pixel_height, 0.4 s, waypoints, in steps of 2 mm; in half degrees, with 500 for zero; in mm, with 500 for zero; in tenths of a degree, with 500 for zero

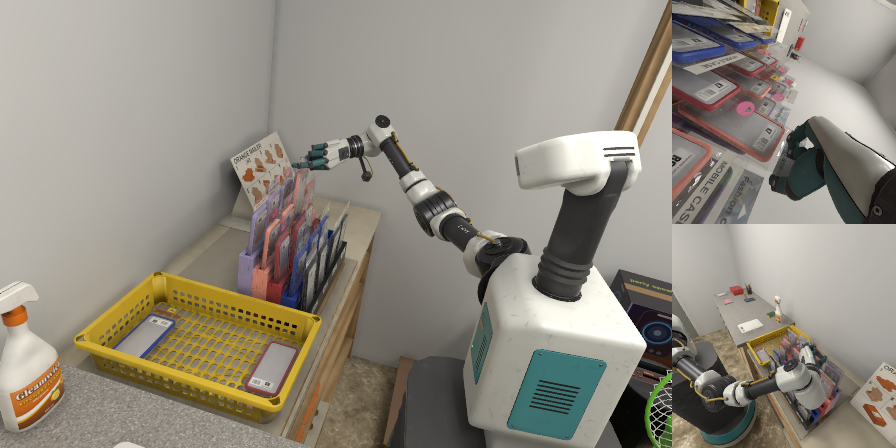R -38 441 1234, -95 26 16, -17 0 -99, 40, tips 15 19 124, 21 42 64, 4 107 125, -10 38 59, -21 38 54. Base. Camera 1650, 6 45 89, 99 -13 0

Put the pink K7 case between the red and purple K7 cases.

R301163602500499500485t500506499i500500500m500494501r500500500l501500500 B500500500
